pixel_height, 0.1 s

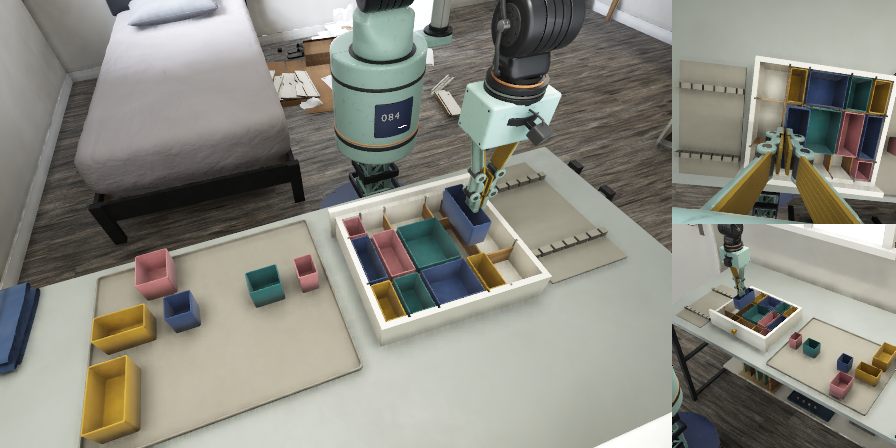R 255 552 545, -1 100 0, -96 -1 -29, 2. Camera 713, -4 75 66, 100 5 0

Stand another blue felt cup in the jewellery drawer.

R475203149500500500498
